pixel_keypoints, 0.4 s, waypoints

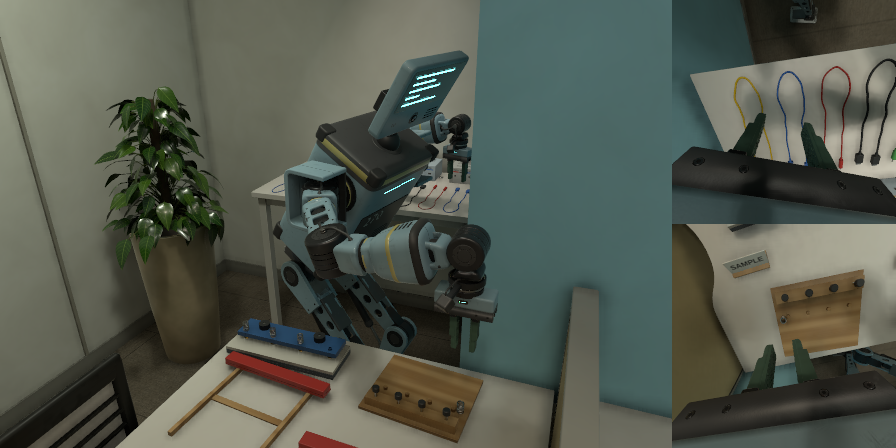R 253 235 1012, 5 92 38, -89 -13 43, 25. L 474 -183 1998, 5 92 39, -69 -25 68, 50. Base. Camera 1547, -5 -92 -38

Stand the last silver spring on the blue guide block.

R627617510635700504616686514 L621384500 B500500500
